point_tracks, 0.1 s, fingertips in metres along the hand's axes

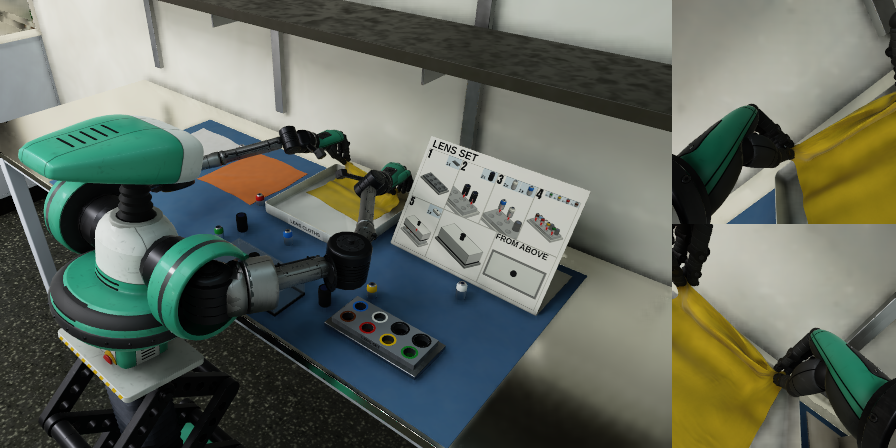R 171 -104 1674, 27 45 85, 45 -84 31, 0, tips 15 36 125, 22 51 126, 4 50 125, -13 46 122, -28 49 109. L 29 -202 1777, 41 53 74, -67 73 -16, 0, tips 15 -38 126, 21 -51 126, 3 -52 125, -13 -47 122, -27 -49 109. Base. Camera 906, 0 -83 -55
0: (385.8, 164.9, 1.571)
1: (392.4, 190.0, 1.670)
2: (395.3, 184.4, 1.677)
3 thumb: (0.015, 0.036, 0.125)
4 index: (0.022, 0.051, 0.126)
5 middle: (0.004, 0.050, 0.125)
6 ring: (-0.013, 0.046, 0.122)
7 little: (-0.028, 0.049, 0.109)
10: (328.1, 132.0, 1.688)
11: (342.1, 159.7, 1.775)
12: (346.4, 155.1, 1.779)
13 thumb: (0.015, -0.038, 0.126)
14 index: (0.021, -0.051, 0.126)
15 middle: (0.003, -0.052, 0.125)
16 ring: (-0.013, -0.047, 0.122)
17 little: (-0.027, -0.049, 0.109)
base: (0.000, 0.000, 0.000)

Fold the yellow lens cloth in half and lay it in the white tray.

0: (386.4, 165.5, 1.574)
1: (393.1, 190.6, 1.673)
2: (395.9, 184.9, 1.679)
3 thumb: (0.016, 0.048, 0.121)
4 index: (0.020, 0.043, 0.123)
5 middle: (0.004, 0.047, 0.124)
10: (328.7, 132.4, 1.692)
11: (342.6, 160.0, 1.779)
12: (346.9, 155.3, 1.783)
13 thumb: (0.016, -0.054, 0.121)
14 index: (0.020, -0.044, 0.123)
15 middle: (0.004, -0.048, 0.124)
